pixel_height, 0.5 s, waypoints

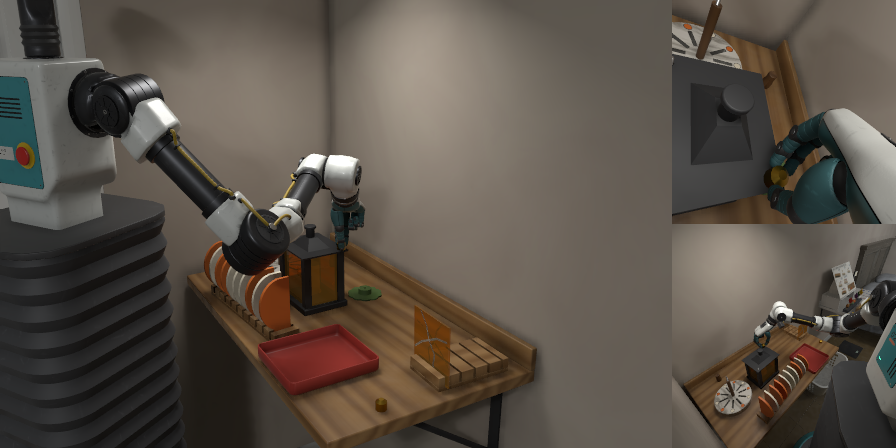R 7 496 1427, 0 100 -1, 10 1 99, 15, tips 13 32 124, 24 62 125, 6 62 125, -10 40 62, -21 40 55. Base. Camera 666, 0 30 95, 100 1 0

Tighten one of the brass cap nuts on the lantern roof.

R340241171500618499486t504509498i499493498m499496499r500501496l500501497 B500500500
